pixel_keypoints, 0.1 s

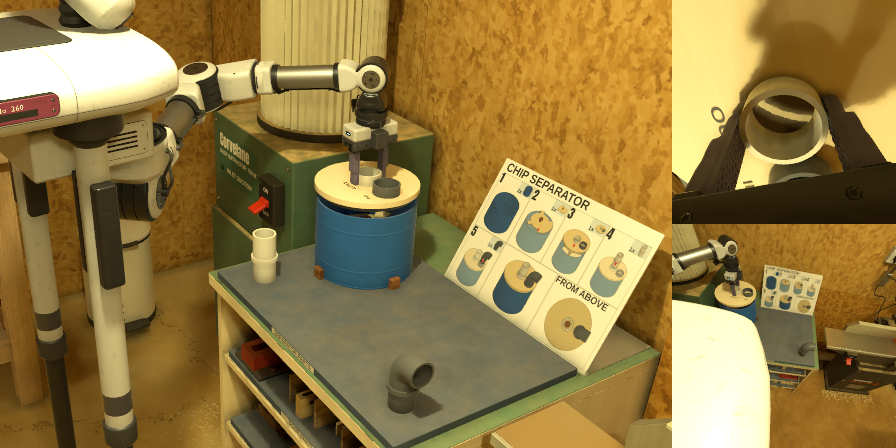R 69 -103 1833, -3 89 45, 84 -22 49, 59. Base. Camera 963, 4 -89 -45

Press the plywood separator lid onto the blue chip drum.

R534348499518431501545422498 B500500500
